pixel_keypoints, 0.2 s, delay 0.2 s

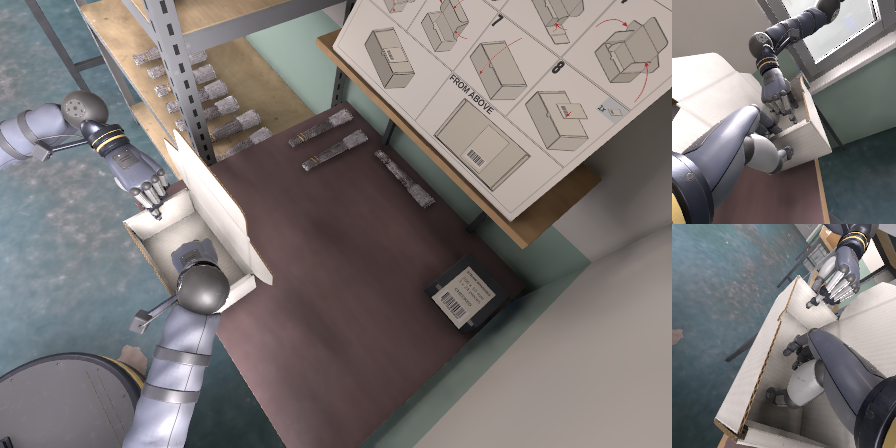R -276 106 736, -5 41 91, -58 -75 31, 39, tips 18 10 124, 15 85 125, 6 43 74, -10 40 66, -21 39 59. L -375 -24 746, 15 71 69, -72 -39 57, 0, tips 16 -39 122, 16 -60 124, 7 -45 63, -10 -43 56, -22 -42 51. Base. Camera 1528, 13 -46 -88

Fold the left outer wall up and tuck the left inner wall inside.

R346552522371595520361570514t500504500i502496501m500500500r500500500l500500500 L294425477318480499323487505t508469483i506528485m500500500r500500500l500500500 B500500500
